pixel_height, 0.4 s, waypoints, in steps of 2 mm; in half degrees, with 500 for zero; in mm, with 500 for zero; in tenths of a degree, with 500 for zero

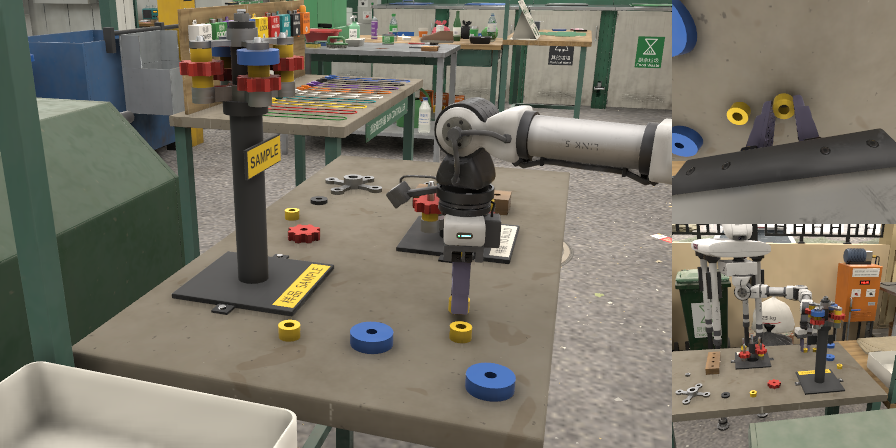R 158 391 831, 0 100 0, 15 0 99, 24. Base. Camera 1265, 0 33 94, 100 0 0

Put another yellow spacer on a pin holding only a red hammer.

R447244462500500500490 B500500500
